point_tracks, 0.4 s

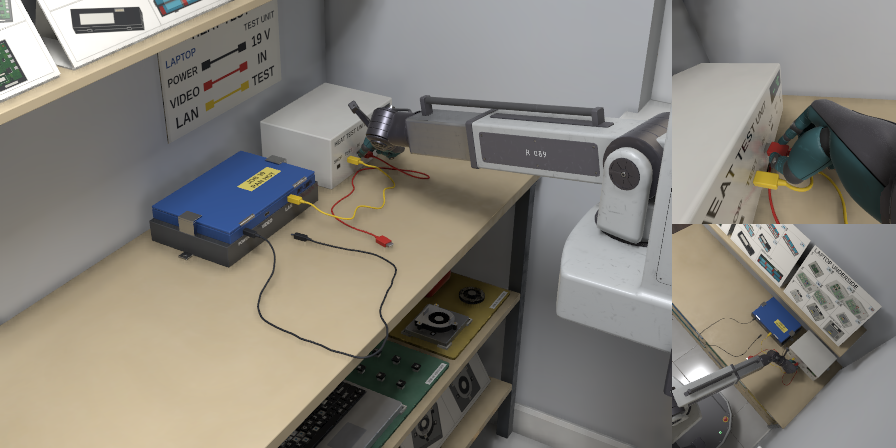R 75 -170 2289, -47 45 76, 66 -39 64, 0, tips 18 32 121, 16 61 122, 7 32 70, -8 28 64, -17 31 57. Base. Camera 1074, -2 -86 -51
0: (392.8, 123.9, 2.198)
1: (364.2, 152.3, 2.283)
2: (369.6, 149.4, 2.295)
3: (0.018, 0.032, 0.121)
4: (0.016, 0.061, 0.122)
5: (0.007, 0.032, 0.070)
6: (-0.008, 0.028, 0.064)
7: (-0.017, 0.031, 0.057)
base: (0.000, 0.000, 0.000)

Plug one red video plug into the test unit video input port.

0: (391.5, 123.2, 2.202)
1: (362.9, 151.5, 2.287)
2: (368.3, 148.7, 2.300)
3: (0.023, 0.064, 0.105)
4: (0.023, 0.028, 0.107)
5: (0.007, 0.033, 0.070)
6: (-0.008, 0.028, 0.063)
7: (-0.017, 0.031, 0.058)
